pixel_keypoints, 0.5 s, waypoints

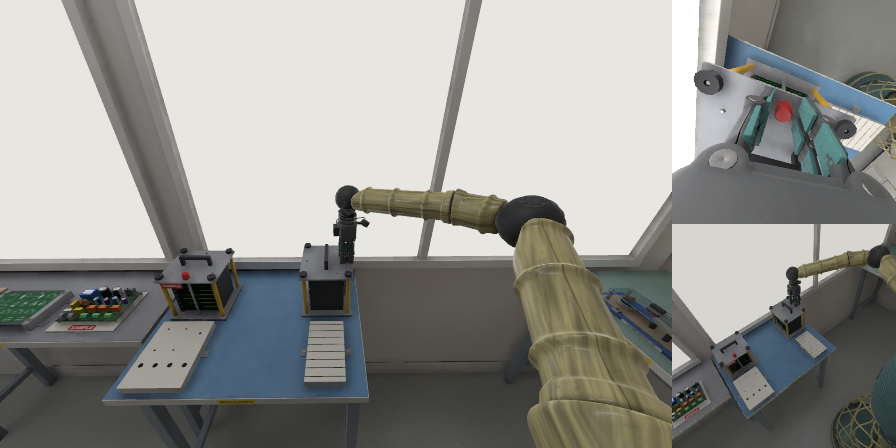R 38 118 937, -1 88 47, 9 47 -88, 35. Base. Camera 1615, 0 -88 -48

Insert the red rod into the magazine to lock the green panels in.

R511481449509520453511533451
